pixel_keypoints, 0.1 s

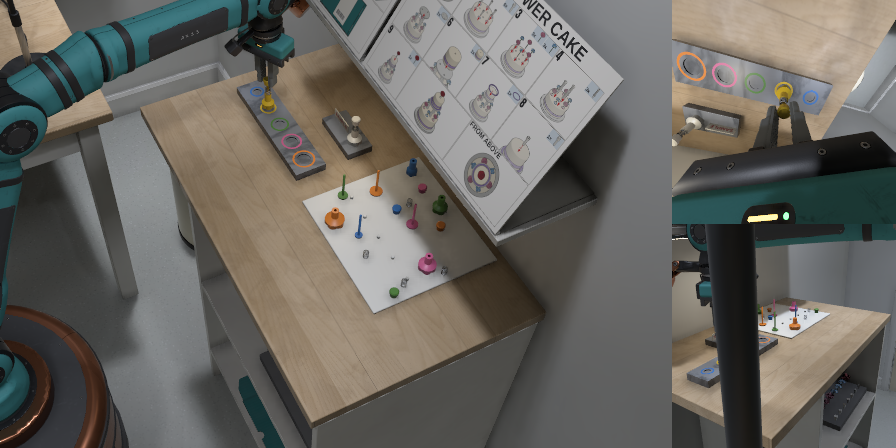R -146 -310 1878, -4 61 79, -84 -45 30, 17. Camera 1415, 4 -61 -79

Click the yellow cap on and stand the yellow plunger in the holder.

R429216500435285502427279499
